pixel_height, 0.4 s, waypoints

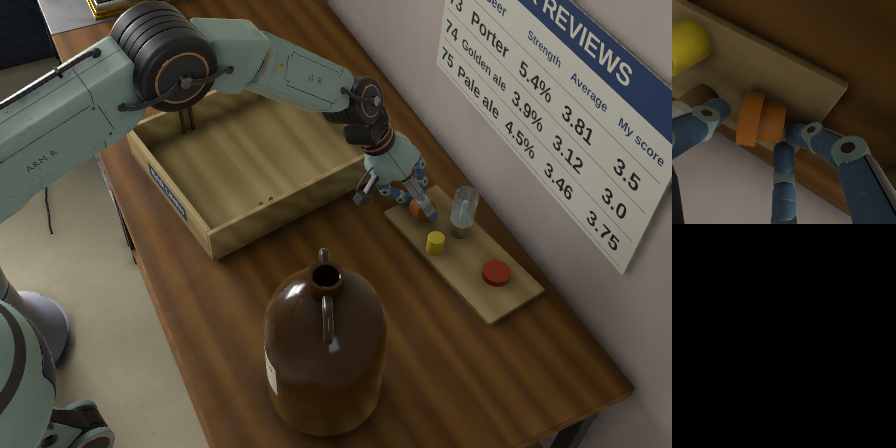R 157 1008 921, 48 88 3, -38 18 91, 34, tips 0 -56 147, 9 5 147, -9 5 147. Base. Camera 1042, 1 76 65, 100 -2 0

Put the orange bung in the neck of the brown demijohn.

R411199032488474506499t500500500i500500500m500500500
